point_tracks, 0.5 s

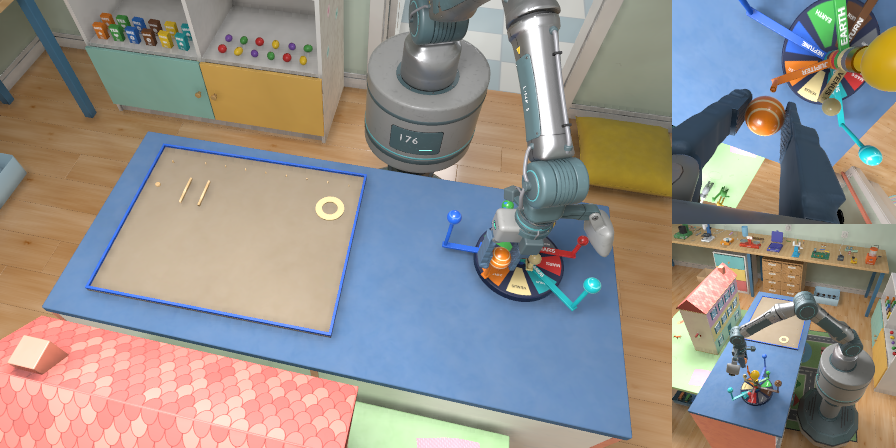R 343 72 972, 1 55 84, 100 4 -4, 40. Base. Camera 1009, -1 -56 -83
0: (527.3, 226.6, 0.872)
1: (492.8, 258.9, 0.973)
2: (523.4, 260.1, 0.971)
base: (0.000, 0.000, 0.000)

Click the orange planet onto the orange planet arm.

0: (525.4, 226.2, 0.880)
1: (493.7, 258.9, 0.980)
2: (519.8, 259.8, 0.978)
